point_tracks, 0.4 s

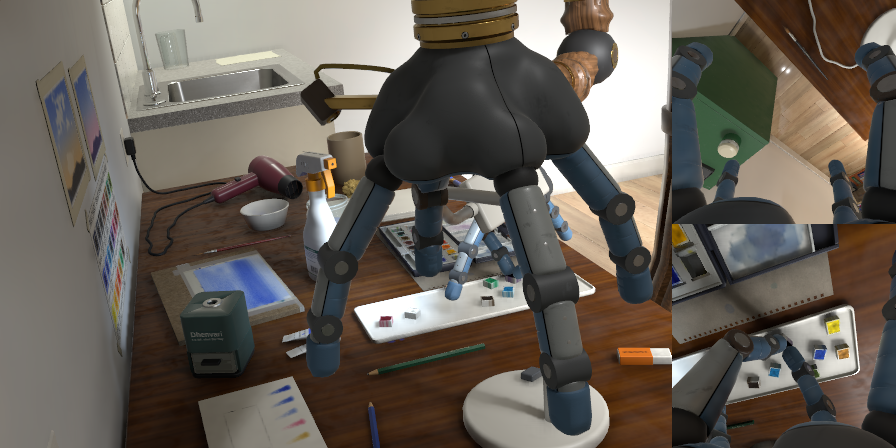R 278 68 1182, 12 93 34, 63 19 -75, 1, tips 0 -9 177, 137 0 165, 0 11 177, -138 0 164. L 98 60 498, 13 93 34, -22 -31 93, 195, tips 0 110 179, 110 0 179, 0 -110 179, -110 0 179. Base. Camera 526, -12 -93 -34
0: (508.7, 193.9, 1.141)
1: (506.9, 264.7, 1.189)
2: (517.6, 267.8, 1.174)
3: (0.000, -0.009, 0.177)
4: (0.137, 0.000, 0.165)
5: (0.000, 0.011, 0.177)
6: (-0.138, 0.000, 0.164)
10: (471.9, 138.1, 0.457)
11: (428.4, 257.4, 0.598)
12: (566.1, 399.3, 0.399)
13: (0.000, 0.110, 0.179)
14: (0.110, 0.000, 0.179)
15: (0.000, -0.110, 0.179)
16: (-0.110, 0.000, 0.179)
base: (0.000, 0.000, 0.000)

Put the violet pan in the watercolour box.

0: (504.8, 180.0, 1.140)
1: (503.5, 251.3, 1.189)
2: (513.6, 254.2, 1.174)
3: (0.000, -0.004, 0.173)
4: (0.128, 0.000, 0.171)
5: (0.000, 0.001, 0.171)
6: (-0.127, 0.000, 0.172)
10: (471.6, 138.1, 0.458)
11: (428.2, 257.4, 0.598)
12: (565.8, 399.2, 0.398)
